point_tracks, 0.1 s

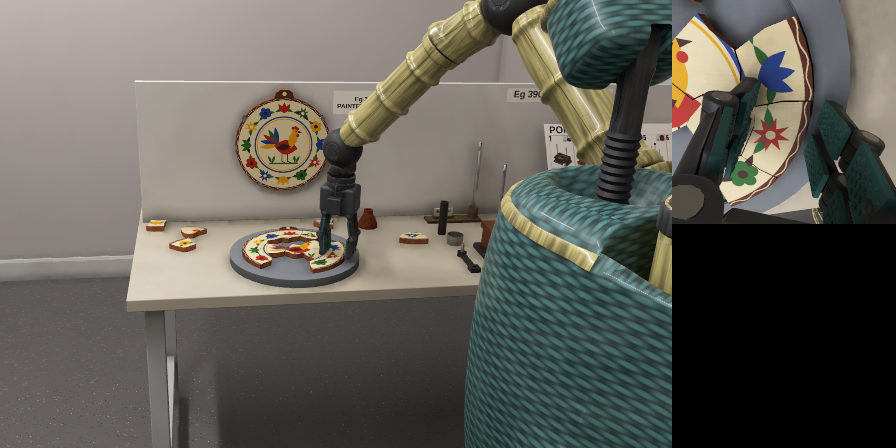R 5 51 1702, -4 93 36, 95 15 -27, 48. Base. Camera 711, 4 -93 -36
0: (339.4, 195.4, 1.659)
1: (322.9, 243.0, 1.712)
2: (351.3, 247.7, 1.693)
base: (0.000, 0.000, 0.000)

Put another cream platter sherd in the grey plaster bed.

0: (339.3, 195.3, 1.659)
1: (321.0, 242.7, 1.713)
2: (353.1, 247.9, 1.692)
